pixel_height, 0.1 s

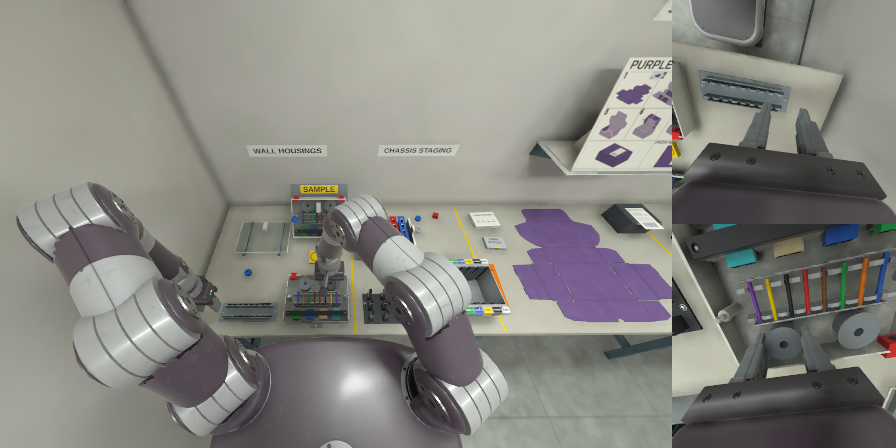R -21 817 376, 0 100 0, -100 0 0, 45. L -382 728 261, 1 100 0, -100 1 0, 37. Base. Head 0 52. Camera 846, 0 78 62, 100 0 0

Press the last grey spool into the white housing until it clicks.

R329284023499500500490 L208305119500500500500 B500500500
